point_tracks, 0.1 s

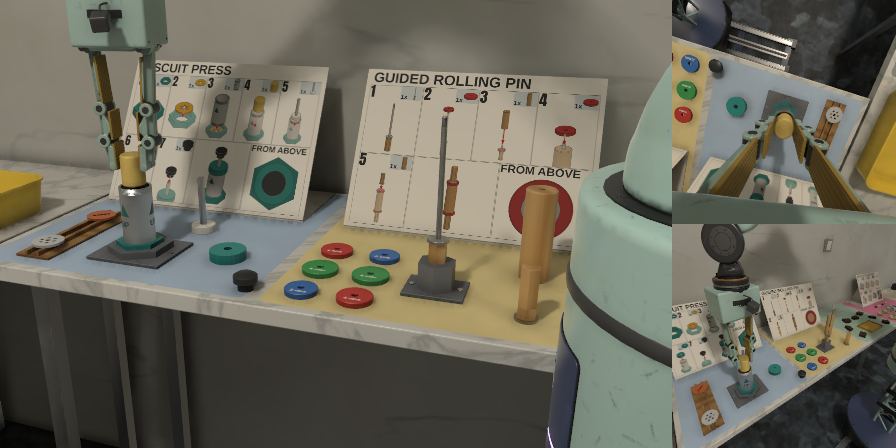R -318 -110 1075, 0 94 33, -98 -6 16, 36. Base. Camera 419, 0 -94 -33
0: (122.9, 74.3, 1.035)
1: (147.5, 153.2, 1.070)
2: (113.9, 151.6, 1.080)
base: (0.000, 0.000, 0.000)

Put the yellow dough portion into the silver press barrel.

0: (124.2, 86.3, 1.041)
1: (148.4, 164.3, 1.076)
2: (115.4, 162.7, 1.085)
